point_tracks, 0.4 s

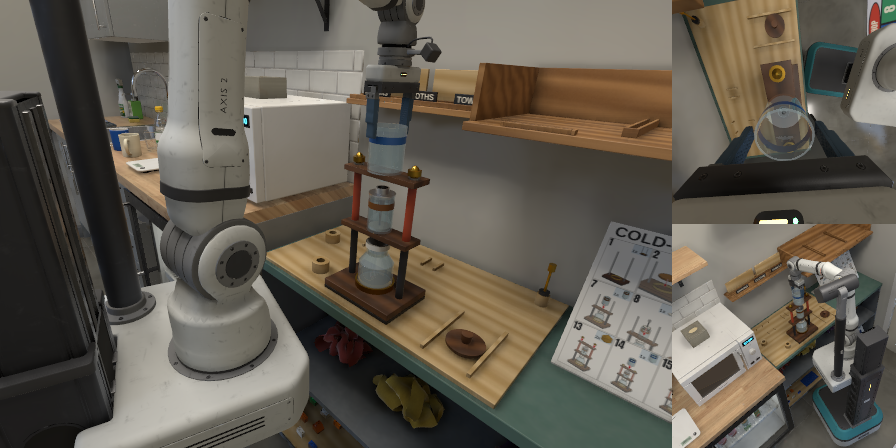R 107 -192 733, -5 92 40, -76 22 -61, 87. Base. Camera 520, 4 -92 -40
0: (393.7, 65.4, 0.685)
1: (404.0, 127.6, 0.765)
2: (368.8, 131.1, 0.701)
base: (0.000, 0.000, 0.000)

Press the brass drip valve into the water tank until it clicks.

0: (410.7, 40.5, 0.677)
1: (415.8, 106.4, 0.741)
2: (398.6, 107.8, 0.694)
base: (0.000, 0.000, 0.001)
